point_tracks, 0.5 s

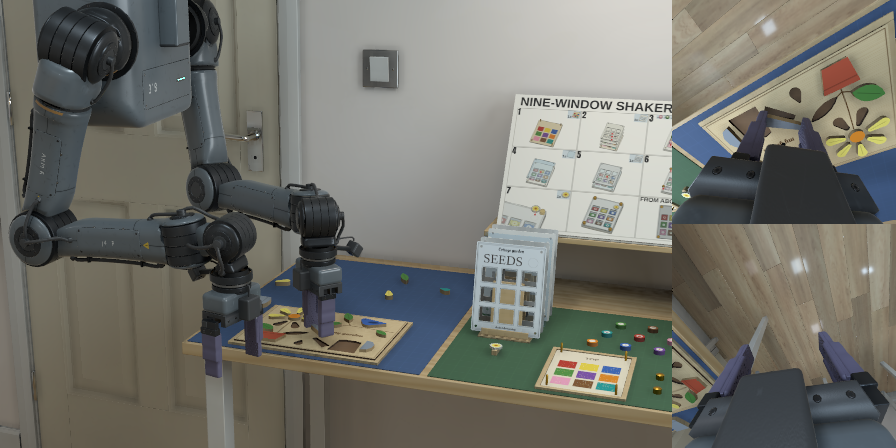R -168 222 1696, 1 96 26, -55 22 -81, 94. L -32 188 1911, 0 96 27, -49 -23 84, 47. Base. Camera 720, 0 -97 -26
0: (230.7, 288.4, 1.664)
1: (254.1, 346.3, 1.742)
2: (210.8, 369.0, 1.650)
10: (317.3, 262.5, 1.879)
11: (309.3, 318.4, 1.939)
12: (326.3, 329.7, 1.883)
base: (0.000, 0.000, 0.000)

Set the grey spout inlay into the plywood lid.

0: (230.7, 288.3, 1.664)
1: (254.1, 346.1, 1.742)
2: (210.8, 368.9, 1.650)
10: (318.8, 267.2, 1.876)
11: (312.5, 324.1, 1.931)
12: (326.0, 333.8, 1.882)
